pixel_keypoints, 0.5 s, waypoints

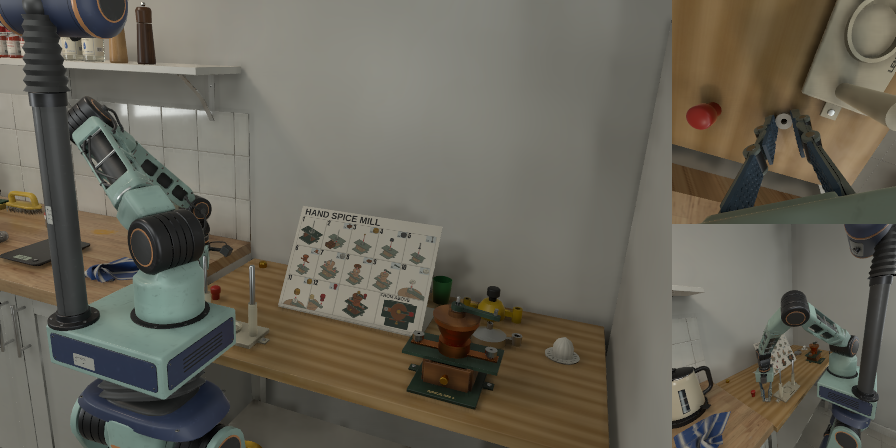R -375 225 1548, -2 96 29, 19 29 -94, 23. Base. Camera 706, 3 -96 -29

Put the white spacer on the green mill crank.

R396500483397563470397566483 B500500500
